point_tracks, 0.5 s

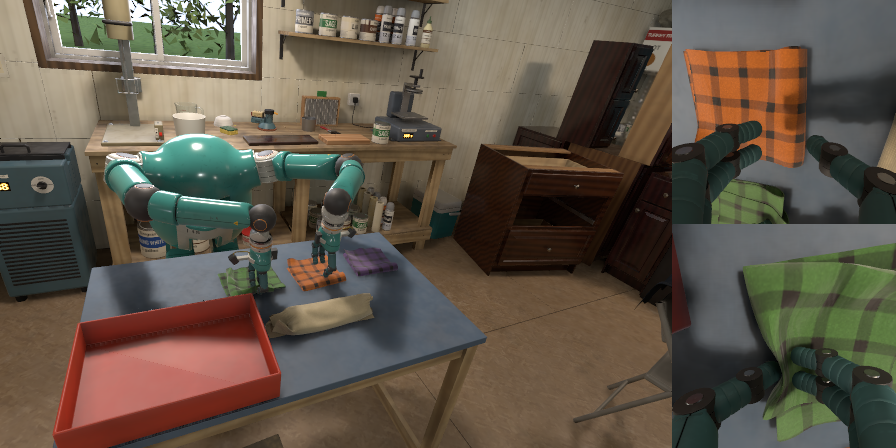R -220 185 1055, -14 85 51, -42 -51 75, 8, tips 0 -11 140, 12 14 144, -12 14 143. L -39 125 1098, -18 78 60, 39 62 -68, 38, tips 0 28 146, 12 -27 147, -12 -27 147. Base. Camera 689, 11 -88 -46
0: (259.5, 253.8, 0.994)
1: (259.2, 290.9, 1.044)
2: (256.6, 284.6, 1.065)
3: (0.000, -0.011, 0.140)
4: (0.012, 0.014, 0.144)
5: (-0.012, 0.014, 0.143)
10: (328.8, 234.3, 1.026)
11: (325.5, 271.9, 1.078)
12: (318.3, 258.3, 1.118)
13: (0.000, 0.028, 0.146)
14: (0.012, -0.027, 0.147)
15: (-0.012, -0.027, 0.147)
base: (0.000, 0.000, 0.000)

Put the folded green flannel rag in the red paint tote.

0: (259.6, 253.3, 0.996)
1: (258.6, 289.1, 1.051)
2: (256.8, 284.5, 1.065)
3: (0.000, -0.008, 0.142)
4: (0.012, 0.009, 0.144)
5: (-0.012, 0.010, 0.144)
10: (328.8, 234.3, 1.026)
11: (325.5, 271.9, 1.078)
12: (318.3, 258.2, 1.118)
14: (0.012, -0.026, 0.147)
